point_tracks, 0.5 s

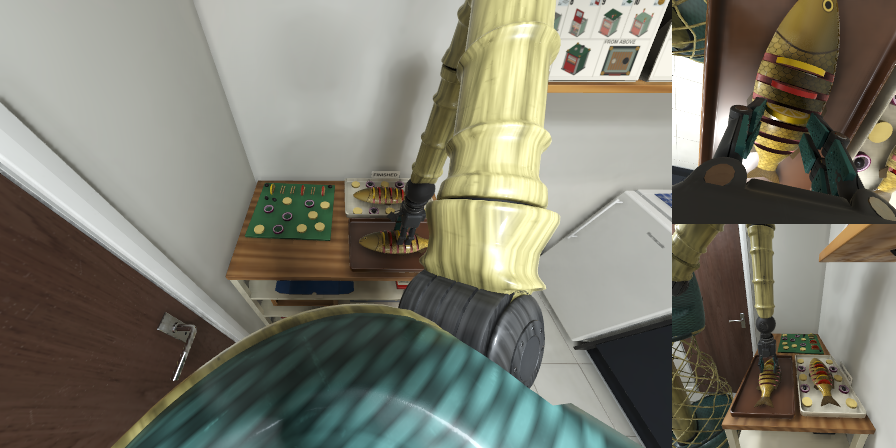R 256 39 887, 0 63 78, 1 -78 63, 55. Base. Head -40 51. Camera 789, 0 -64 -77
0: (409.6, 212.3, 0.794)
1: (403.6, 241.2, 0.863)
2: (400.1, 225.4, 0.911)
base: (0.000, 0.000, 0.000)
head: (-0.703, 0.881)

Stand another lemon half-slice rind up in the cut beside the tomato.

0: (408.6, 214.0, 0.803)
1: (402.7, 242.5, 0.873)
2: (399.3, 226.8, 0.920)
base: (0.000, 0.000, 0.001)
